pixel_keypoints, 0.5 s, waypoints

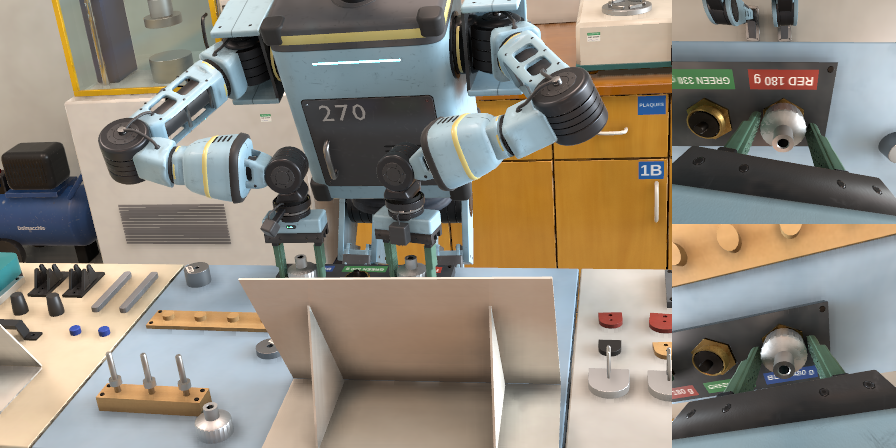R -63 92 1849, 12 91 41, -97 1 26, 63. L 139 89 1788, 12 90 41, 88 9 -47, 63. Base. Camera 862, -12 -91 -41

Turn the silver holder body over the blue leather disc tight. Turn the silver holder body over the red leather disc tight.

R457485500480557521451585479 L569482500592559523557584478 B500500500
